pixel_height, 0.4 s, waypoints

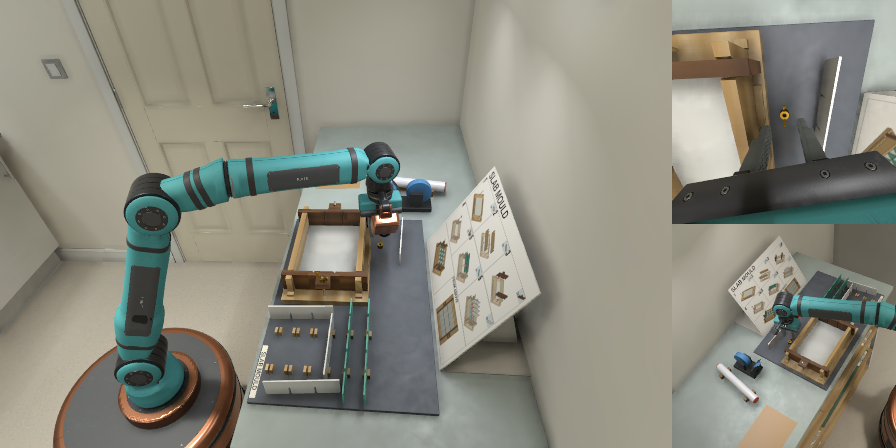R 70 772 904, -1 100 0, 100 0 8, 36. Camera 845, -4 63 77, 100 7 0

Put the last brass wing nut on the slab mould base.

R379233064500500499500
